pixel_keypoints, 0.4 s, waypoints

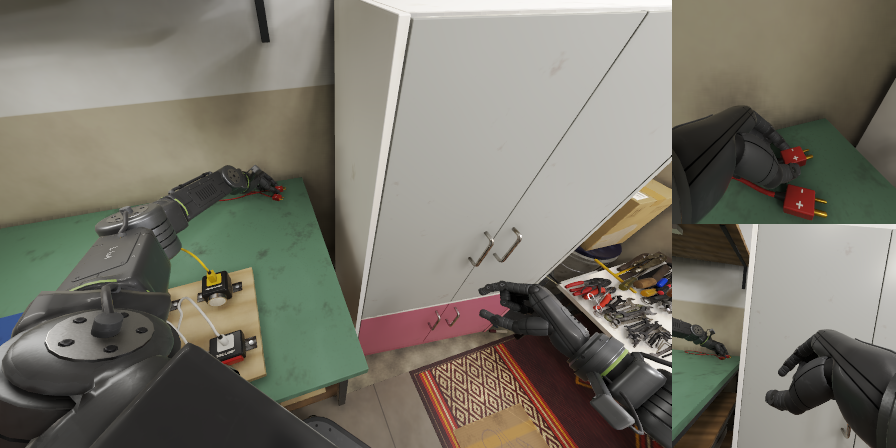R 245 128 409, -66 11 74, 6 -98 20, 11, tips 13 22 105, 13 56 105, 6 36 62, -8 34 56, -18 33 50. L -202 -121 858, 65 40 65, 25 69 -68, 7, tips 13 -26 104, 13 -54 105, 5 -36 54, -8 -34 49, -18 -34 44. Base. Head 29 46. Camera 544, 0 -70 -72

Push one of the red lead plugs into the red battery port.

R752633500649633499648599501t500500500i500500500m500500500l500500500 L410393426439434438440429431t502488497i502512497m500500499r500499499l500499499 B500500500
